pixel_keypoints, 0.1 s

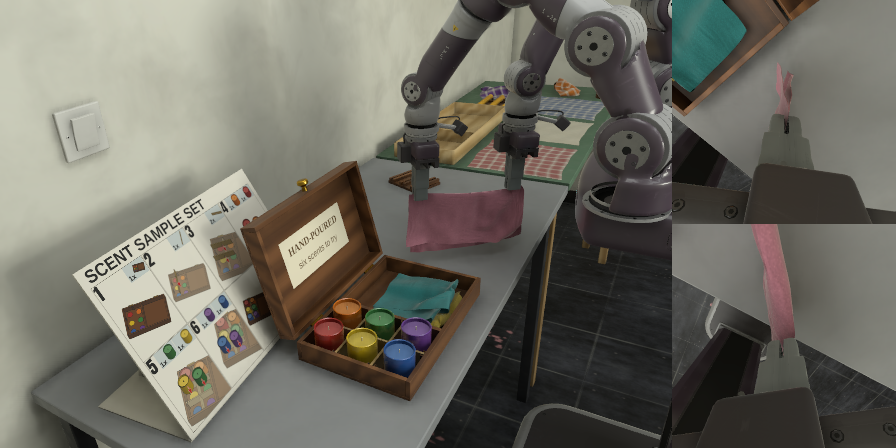R 382 -88 1197, 4 89 45, -16 -44 88, 2. L 177 -64 1172, 5 89 45, -15 -44 89, 2. Base. Camera 650, -6 -89 -45

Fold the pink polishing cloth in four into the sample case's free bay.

R678360511675443508669435513 L581373511579449513583457508 B500500500
